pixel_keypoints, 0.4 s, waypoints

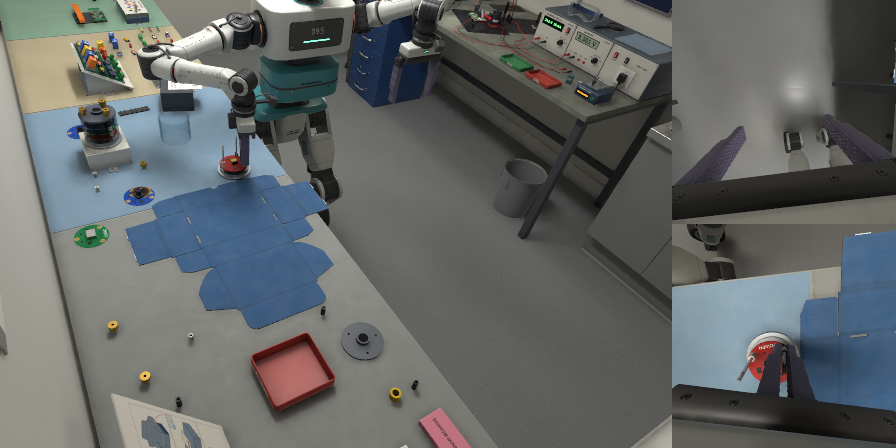R -281 -197 1487, -12 72 68, 27 68 -68, 9. L 234 -408 1528, -12 73 68, -86 27 -44, 128. Base. Camera 948, 11 -73 -68

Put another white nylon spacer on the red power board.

R408355502408399505409411498 L581252500
